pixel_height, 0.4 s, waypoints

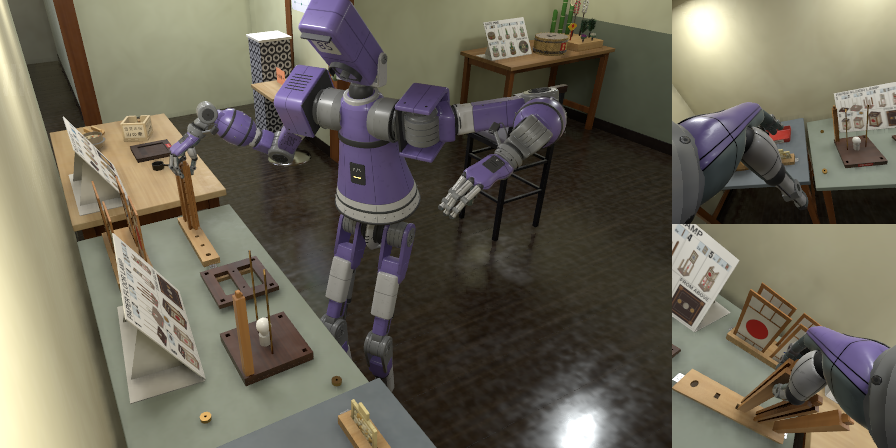R -533 811 1739, -1 100 0, -88 0 -47, 18, tips 15 29 124, 23 63 126, 6 63 125, -10 42 56. L 269 605 1109, -41 91 6, 66 26 70, 96, tips 15 12 123, 21 -106 124, 4 -106 125, -13 -107 122. Base. Camera 1095, -1 51 86, 100 2 0

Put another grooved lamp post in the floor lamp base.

R171190290499541500485t503523492i498487495m500490496r500500501 L457203490 B500500500
